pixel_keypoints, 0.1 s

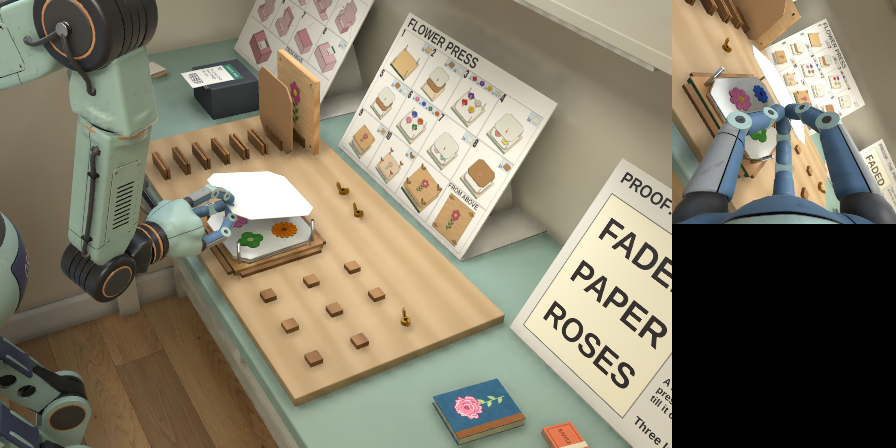R -174 -29 1241, 57 -34 75, 79 -4 -62, 0, tips 0 -7 146, 8 4 147, -6 3 146. Base. Camera 1632, 3 -81 -59

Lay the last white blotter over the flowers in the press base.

R330518506384478503392477503t500508496i488493493m510495494 B500500500
